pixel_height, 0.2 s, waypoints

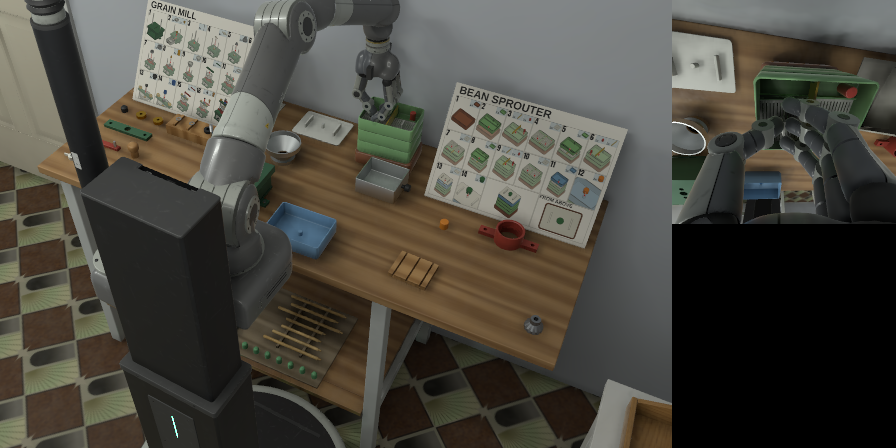R 129 1125 1564, 5 100 -9, 93 -8 -37, 0, tips 0 -12 175, 30 6 176, 0 11 178, -30 5 176. Base. Camera 1282, 1 70 71, 100 -2 0

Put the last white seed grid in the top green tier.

R376109155500500500501t500504499i500500500m500495498r500501500 B500500500
